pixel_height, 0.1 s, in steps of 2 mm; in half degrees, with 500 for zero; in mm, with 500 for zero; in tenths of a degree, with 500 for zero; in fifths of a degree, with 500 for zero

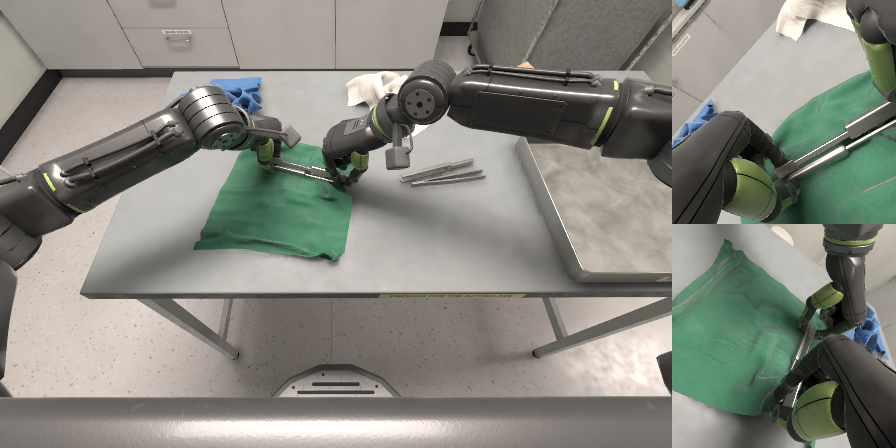R 15 467 387, -1 100 1, -97 -1 26, 0, tips 15 38 124, 16 57 126, 6 44 74, -10 40 66, -21 39 59. L -125 489 445, 0 100 0, -25 0 -97, 0, tips 15 -36 123, 16 -58 125, 7 -45 64, -10 -42 57, -22 -41 52. Base. Head 0 58. Camera 1327, 0 85 53, 100 0 0

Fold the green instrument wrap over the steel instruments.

R340183426500500500500i500500499m500500501r500500500l500500500 L272162420500500500499t500496499i501505498m500500500r501501500l500500500 B500500500
